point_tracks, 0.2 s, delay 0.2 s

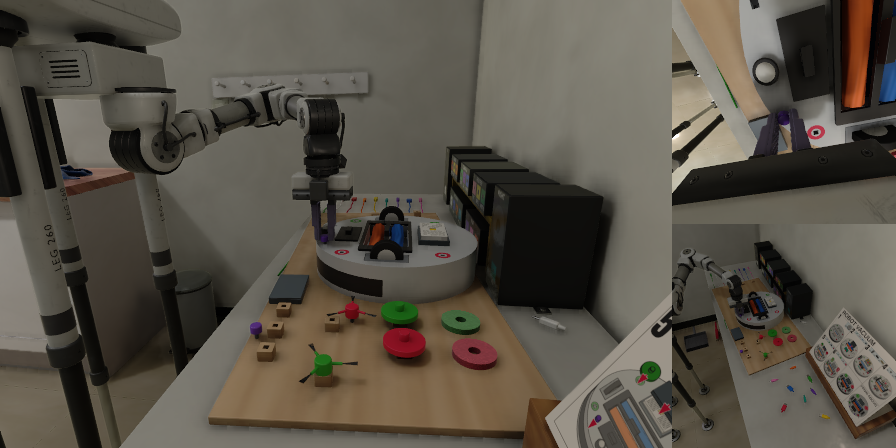R -23 19 755, 3 96 29, 98 3 -17, 16. Base. Camera 339, -2 -96 -29
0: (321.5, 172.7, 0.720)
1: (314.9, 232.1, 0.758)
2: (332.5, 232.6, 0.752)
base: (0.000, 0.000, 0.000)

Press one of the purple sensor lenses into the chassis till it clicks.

0: (321.7, 182.8, 0.726)
1: (319.0, 241.4, 0.762)
2: (328.7, 241.7, 0.759)
